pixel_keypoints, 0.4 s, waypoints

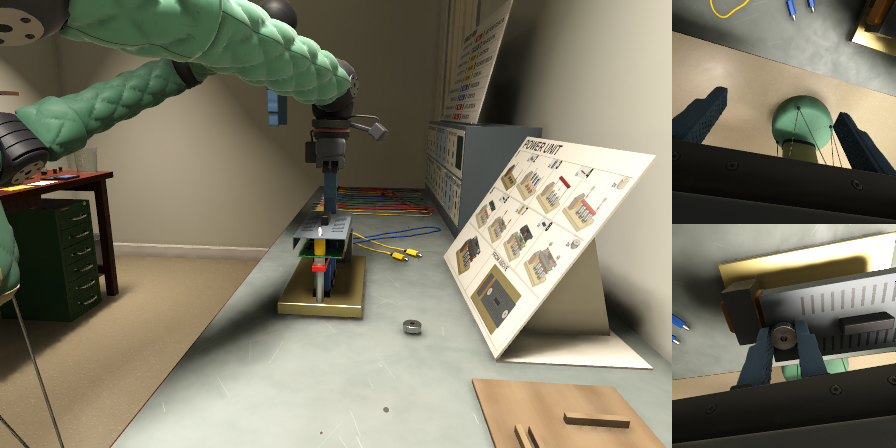R -10 -34 807, -2 97 24, -3 24 -97, 24. L -129 -233 1000, -1 97 25, -4 25 -97, 110. Camera 1107, 1 -97 -24

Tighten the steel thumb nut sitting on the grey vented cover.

R495371501499470482490472520 L441260500437345500446343500
